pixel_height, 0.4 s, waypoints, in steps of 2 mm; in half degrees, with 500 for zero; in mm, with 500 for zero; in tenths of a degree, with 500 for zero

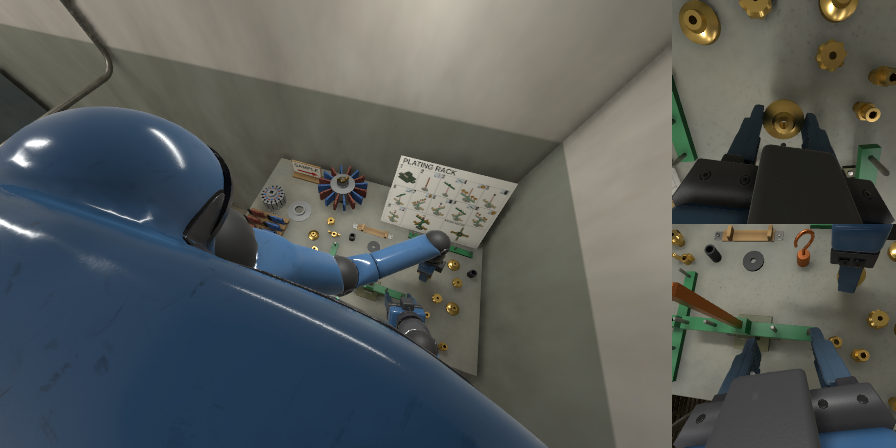R 200 764 141, 5 78 63, 100 0 -8, 61. L 339 842 250, 18 98 -11, -57 1 -82, 47. Base. Camera 1752, 0 88 48, 100 0 0

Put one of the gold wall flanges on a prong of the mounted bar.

R410289487 L414256481500500500490 B500500500
